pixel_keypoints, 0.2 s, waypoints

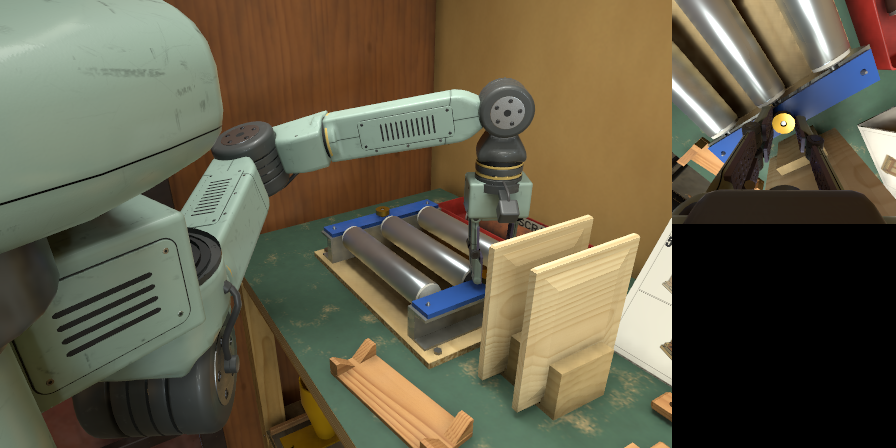R 238 66 736, 6 90 43, 99 -1 -12, 28. Base. Camera 477, -6 -90 -42

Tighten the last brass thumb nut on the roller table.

R658456499648559505657567491 B500500500
